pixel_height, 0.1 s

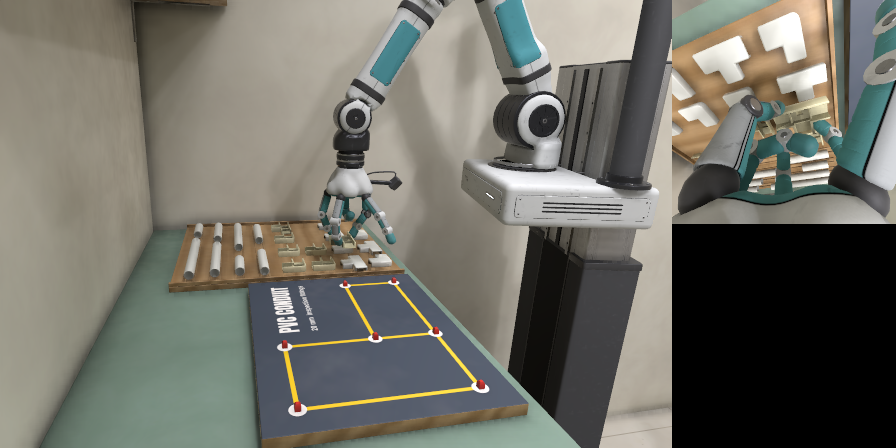R 34 307 969, 0 100 1, -86 0 -50, 43, tips 0 -12 145, 111 -36 130, 28 39 146, -18 23 146, 20 6 93. Base. Camera 387, 1 28 96, 100 -3 0

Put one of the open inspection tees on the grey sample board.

R360241079499500500485t500508495i501500499m498496500r505491495l500500500 B500500500
